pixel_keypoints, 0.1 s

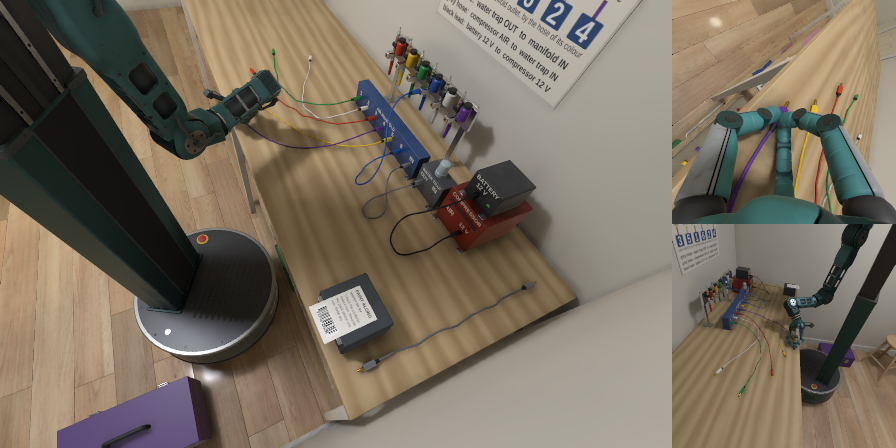R -315 -377 991, -35 -31 88, 72 -69 4, 2, tips 0 -13 151, 1 1 145, -11 6 151. Base. Camera 1432, 9 -54 -84

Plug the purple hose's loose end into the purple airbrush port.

R407324502400330502407321502t500499500i502501501m500501500 B500500500
